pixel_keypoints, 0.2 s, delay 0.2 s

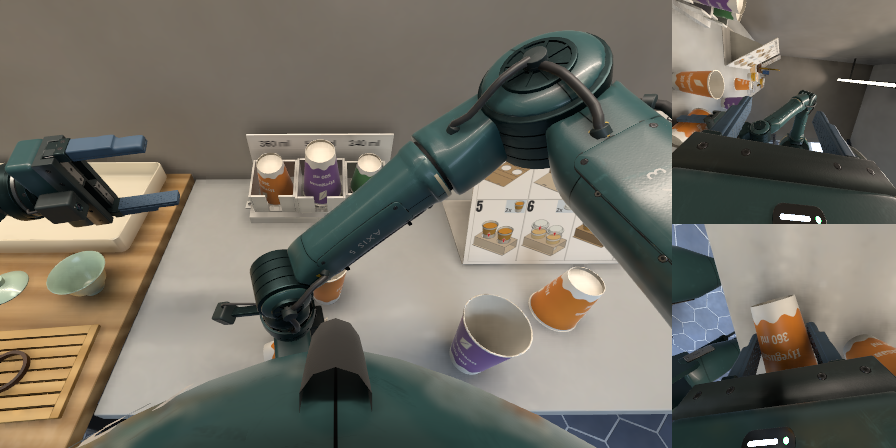R -61 207 507, 0 67 74, -20 -73 66, 62. L -228 -62 392, 98 -16 13, 2 -55 -83, 86. Base. Head 0 49. Camera 553, 0 -66 -75

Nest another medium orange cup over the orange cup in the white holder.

R454583411458697397456626414 L246406545324370514358434527 B500500500 E500500
